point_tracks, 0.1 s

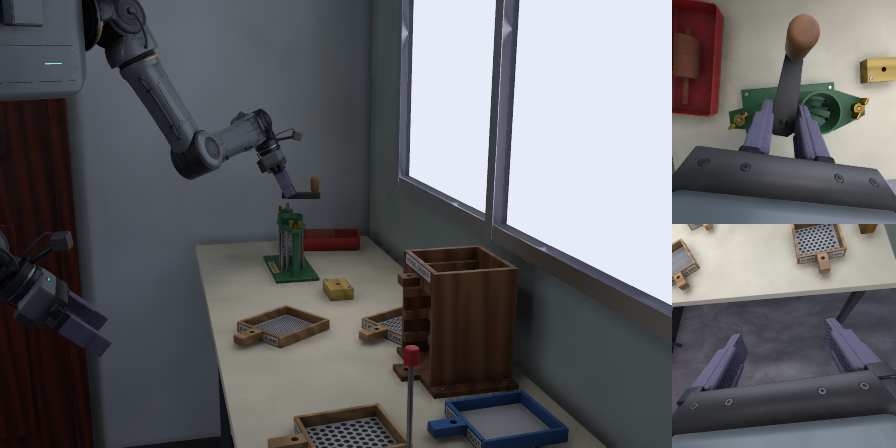R -363 165 1110, 69 60 40, 34 21 -91, 94. L -132 -94 2065, 42 88 21, -2 24 -97, 27. Base. Camera 1408, 0 -97 -23
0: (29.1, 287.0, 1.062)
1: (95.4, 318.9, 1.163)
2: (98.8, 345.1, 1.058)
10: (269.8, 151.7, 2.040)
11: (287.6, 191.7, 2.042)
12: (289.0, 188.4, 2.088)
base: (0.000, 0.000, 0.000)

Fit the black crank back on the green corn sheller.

0: (29.1, 287.1, 1.063)
1: (95.3, 318.9, 1.163)
2: (98.7, 345.1, 1.059)
10: (269.7, 154.9, 2.039)
11: (288.2, 193.8, 2.053)
12: (288.8, 192.4, 2.073)
